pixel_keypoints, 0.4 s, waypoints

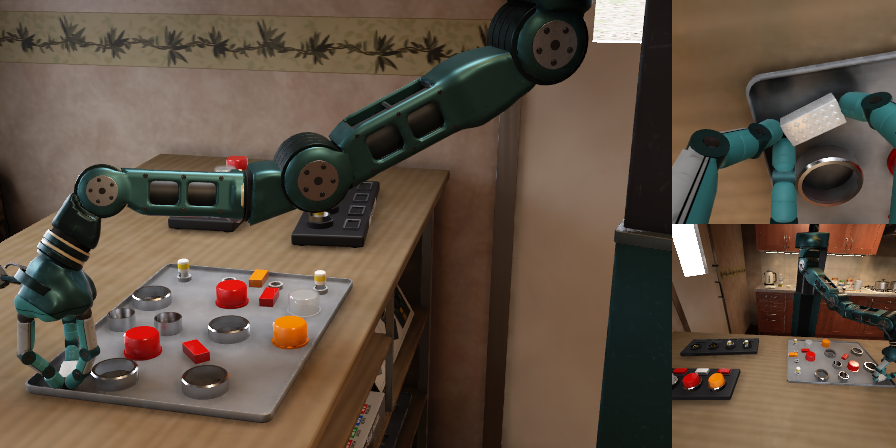R -346 192 1157, 0 95 32, 80 -19 56, 34, tips 0 -10 153, 48 28 153, -9 5 153. Base. Camera 1405, -1 -95 -31

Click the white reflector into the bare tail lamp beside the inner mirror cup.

R220585498210724499248707497t500499501i496498500m500500500 B500500500
